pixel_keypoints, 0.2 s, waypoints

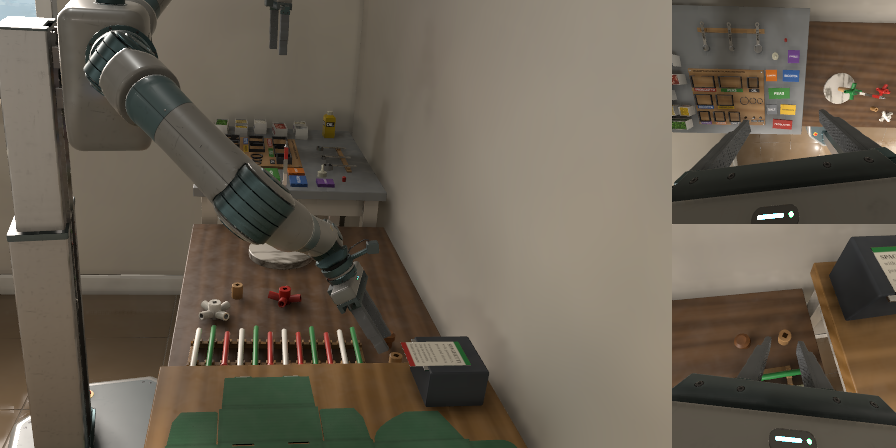R 100 248 1355, 50 83 24, -16 36 -92, 48. L -181 -550 1973, -8 92 38, 30 38 -88, 128. Base. Camera 803, 8 -92 -38

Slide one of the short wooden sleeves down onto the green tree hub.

R528628507556683505554706510 L443176500 B500500500
